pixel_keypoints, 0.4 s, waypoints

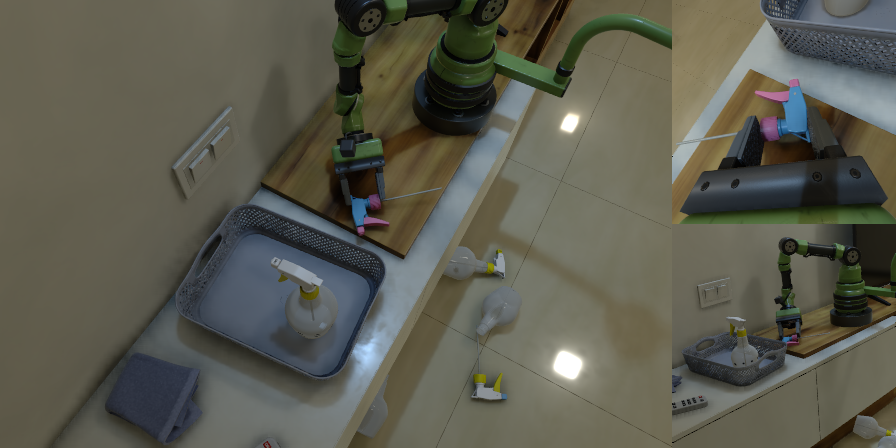R 55 -55 1036, 18 98 12, -98 18 2, 54. Camera 1335, 0 -51 -86

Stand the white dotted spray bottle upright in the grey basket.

R517366502552450502503464503
